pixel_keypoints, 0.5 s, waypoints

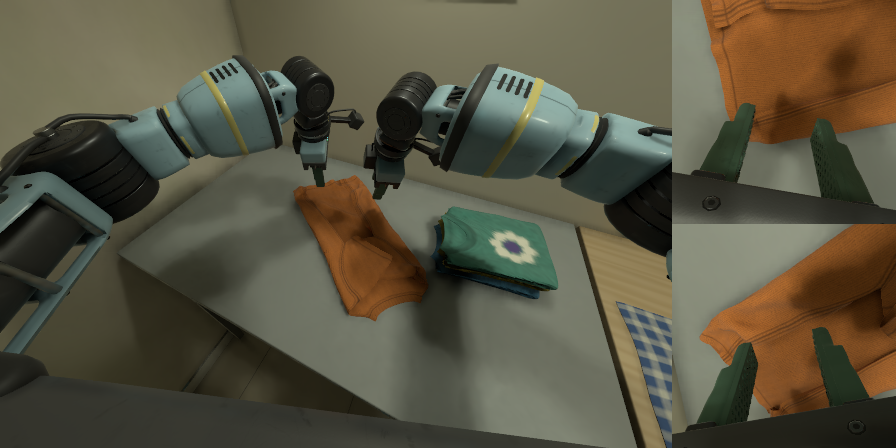R 97 -90 523, -4 39 92, -5 92 -40, 43. L -37 -123 549, 5 48 88, -4 88 -48, 44. Base. Head 6 49. Camera 1255, 0 -66 -75

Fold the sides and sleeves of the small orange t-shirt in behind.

R540423432536460442527494436 L467367544471441534481414530 B500500500
